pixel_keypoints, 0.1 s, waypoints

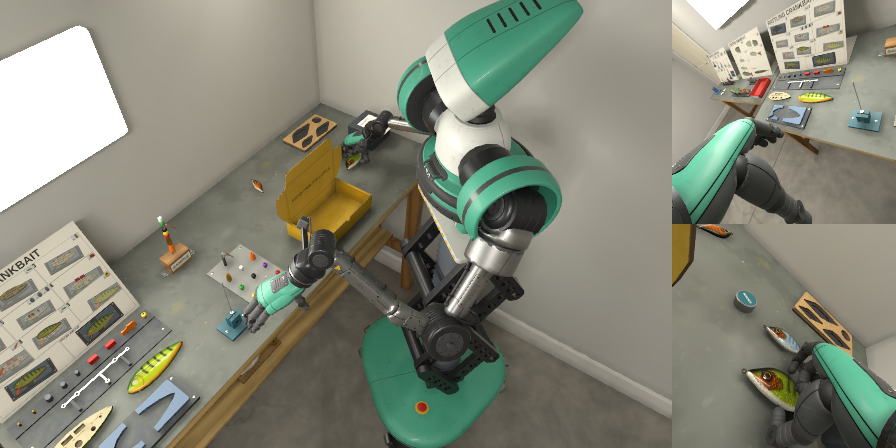R 65 -227 1885, 4 69 73, -86 -35 38, 30, tips 16 16 107, 16 78 107, 6 44 74, -10 40 66, -22 39 60. L -124 190 1128, 4 68 73, 97 -19 13, 96, tips 15 12 123, 21 -106 124, 4 -106 125, -13 -107 122, -28 -104 102. Base. Camera 1230, -4 -68 -73

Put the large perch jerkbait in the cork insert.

R516368504522411505512405503t500500500i500500500m500500500r500500500l500500500 L435579500 B500500500
